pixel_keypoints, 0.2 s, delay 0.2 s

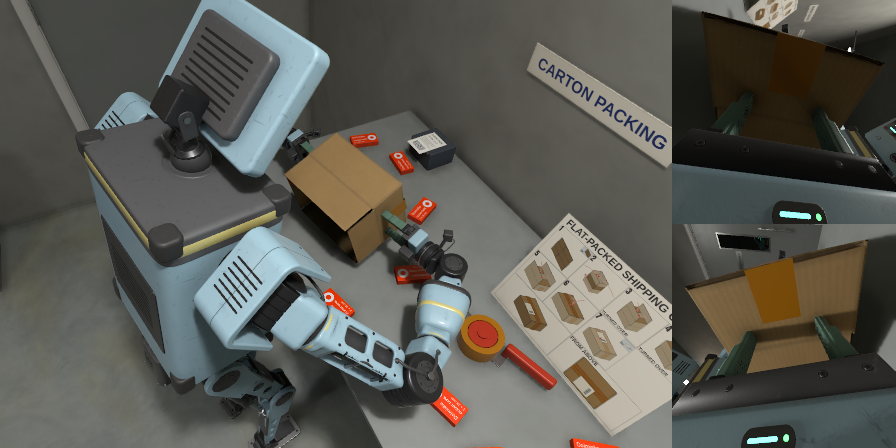R 140 0 1187, -66 -56 49, 20 50 84, 80. L -47 -172 1328, 60 62 -50, -19 -51 -84, 80. Base. Camera 1066, 2 -65 -76

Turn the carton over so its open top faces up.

R577544505553481523542520497 L459388503488399520480437496 B500500500
